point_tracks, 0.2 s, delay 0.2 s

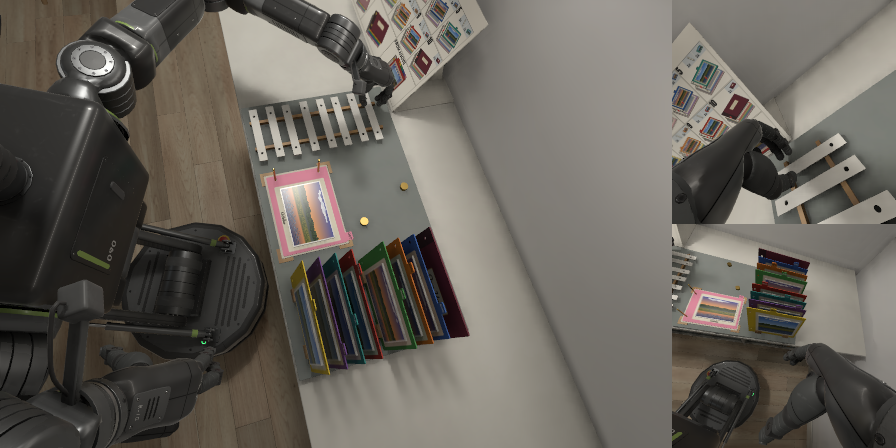R -222 168 439, -49 3 87, 85 25 46, 96, tips 15 -12 123, 23 106 124, 6 106 125, -10 40 66, -22 39 60. L 93 -319 892, -9 32 94, -96 22 -16, 23, tips 15 -28 124, 24 -66 125, 6 -66 125, -10 -40 66, -21 -40 59. Base. Camera 1592, 9 -32 -94
0: (166.3, 393.1, 0.334)
1: (108.2, 351.5, 0.412)
2: (207.3, 358.1, 0.466)
3: (0.015, -0.012, 0.123)
4: (0.023, 0.106, 0.124)
5: (0.006, 0.106, 0.125)
6: (-0.010, 0.040, 0.066)
7: (-0.022, 0.039, 0.060)
10: (380.6, 65.1, 0.778)
11: (362.9, 101.2, 0.888)
12: (378.6, 98.5, 0.895)
13: (0.015, -0.028, 0.124)
14: (0.024, -0.066, 0.125)
15: (0.006, -0.066, 0.125)
16: (-0.010, -0.040, 0.066)
17: (-0.021, -0.040, 0.059)
base: (0.000, 0.000, 0.000)

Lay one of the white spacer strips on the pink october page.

0: (166.3, 392.9, 0.334)
1: (108.2, 351.3, 0.412)
2: (207.4, 357.9, 0.466)
5: (0.005, 0.106, 0.125)
6: (-0.010, 0.040, 0.067)
7: (-0.021, 0.038, 0.060)
10: (378.6, 71.4, 0.797)
11: (361.0, 106.1, 0.907)
12: (377.3, 103.3, 0.914)
13: (0.015, -0.027, 0.124)
14: (0.024, -0.067, 0.125)
15: (0.006, -0.067, 0.125)
17: (-0.021, -0.040, 0.060)
